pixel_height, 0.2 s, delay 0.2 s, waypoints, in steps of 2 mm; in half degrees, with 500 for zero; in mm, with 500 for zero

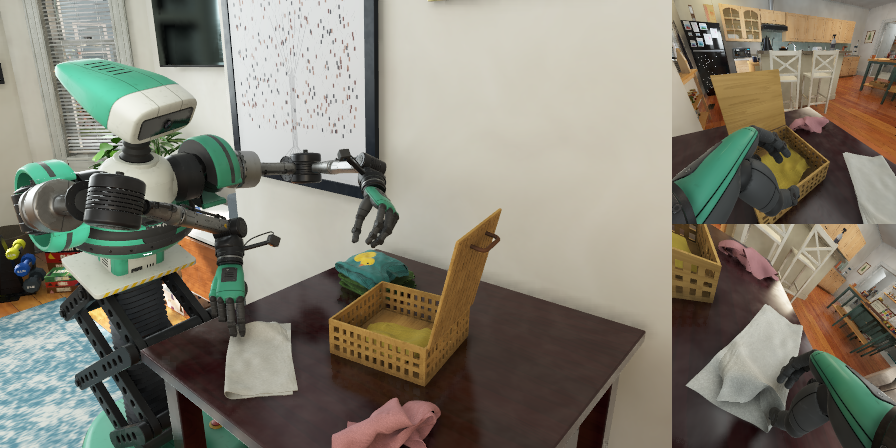R -235 585 1046, 0 100 -3, 8 -3 -100, 34, tips 15 22 124, 24 71 125, 6 71 125, -10 40 66, -21 39 60. L 52 411 1117, -41 78 -47, -62 14 78, 40, tips 15 -19 124, 24 -74 125, 6 -74 125, -10 -40 66, -21 -39 60. Camera 1352, -1 32 95, 100 3 0

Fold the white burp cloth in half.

R238322388500502500504t500497500i500503500m500503500r500500499l500500500 L363238471500501500499t500500500i500500500m500500500r500499500l500500500
